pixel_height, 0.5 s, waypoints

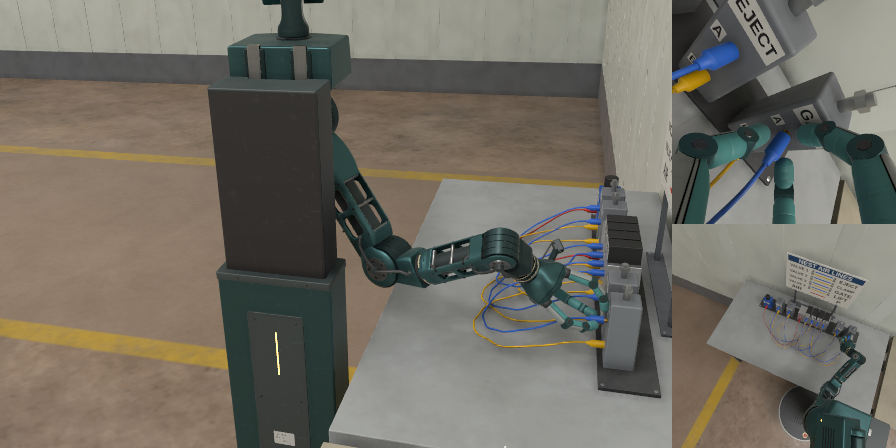R 471 762 1253, 82 52 -25, -1 -43 -90, 29, tips 0 -23 153, 19 11 152, -20 11 152. Base. Camera 874, -1 40 91, 100 4 0

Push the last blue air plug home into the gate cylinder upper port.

R588315106497499492491t500505499i496498500m503499500 B500500500
